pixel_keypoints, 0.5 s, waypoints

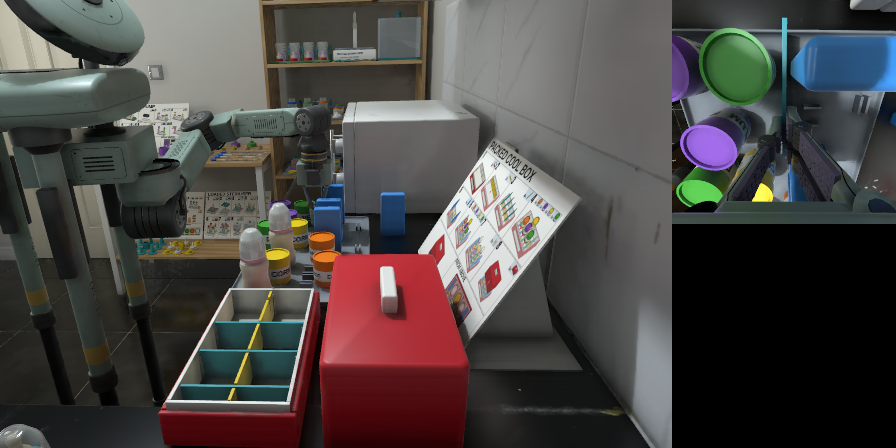R -49 -15 1195, 3 94 35, 100 -1 -6, 3. Base. Camera 451, -3 -94 -35

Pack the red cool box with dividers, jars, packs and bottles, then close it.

R475346455475420456481420457 B500500500
